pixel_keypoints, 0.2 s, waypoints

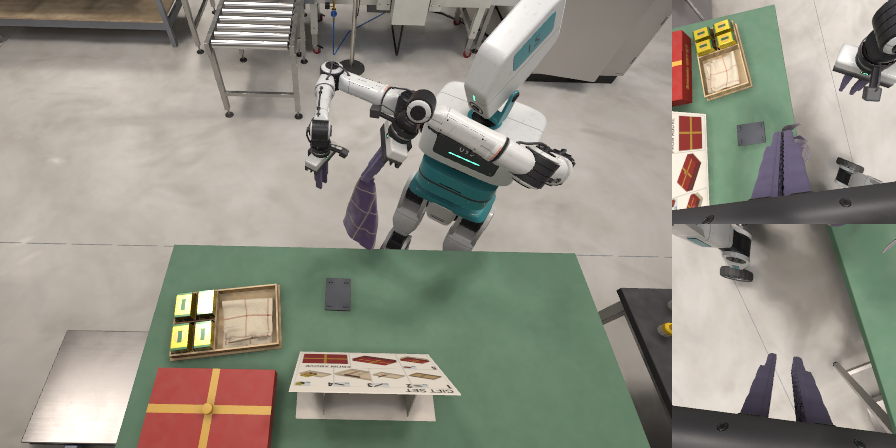R -54 -156 1335, -2 53 85, -53 71 -46, 22. L 86 -135 1009, -42 52 74, 3 -81 58, 2. Base. Camera 2017, 2 -53 -84

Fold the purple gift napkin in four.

L552385500529421502529434498 B500500509
